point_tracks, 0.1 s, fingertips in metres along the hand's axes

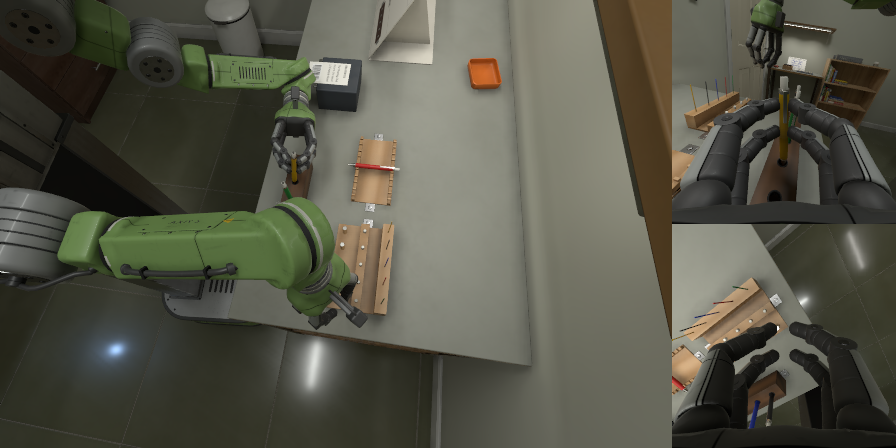R -10 130 545, 15 44 88, -66 71 -24, 12, tips 18 -15 146, 18 14 147, -18 14 147, -18 -14 147. L -92 -133 689, 2 93 -37, -100 -1 -9, 6, tips 18 10 147, 18 -11 146, -18 -10 147, -18 11 146. Base. Camera 716, -5 -37 -93
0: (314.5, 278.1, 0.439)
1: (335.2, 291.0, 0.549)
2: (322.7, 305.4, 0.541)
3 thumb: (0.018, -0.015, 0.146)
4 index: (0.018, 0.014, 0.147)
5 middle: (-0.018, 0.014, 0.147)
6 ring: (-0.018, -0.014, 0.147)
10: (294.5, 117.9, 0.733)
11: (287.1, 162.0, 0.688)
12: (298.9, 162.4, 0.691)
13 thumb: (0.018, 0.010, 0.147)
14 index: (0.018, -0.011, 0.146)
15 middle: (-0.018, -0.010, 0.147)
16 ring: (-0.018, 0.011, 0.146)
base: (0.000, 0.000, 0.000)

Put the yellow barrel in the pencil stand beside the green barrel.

0: (314.5, 278.1, 0.439)
1: (335.3, 291.0, 0.549)
2: (322.8, 305.4, 0.541)
3 thumb: (0.018, -0.014, 0.146)
10: (294.5, 120.5, 0.742)
11: (288.6, 164.3, 0.697)
12: (297.7, 164.5, 0.699)
13 thumb: (0.018, -0.002, 0.141)
14 index: (0.018, 0.006, 0.139)
15 middle: (-0.018, 0.008, 0.138)
16 ring: (-0.018, -0.004, 0.139)
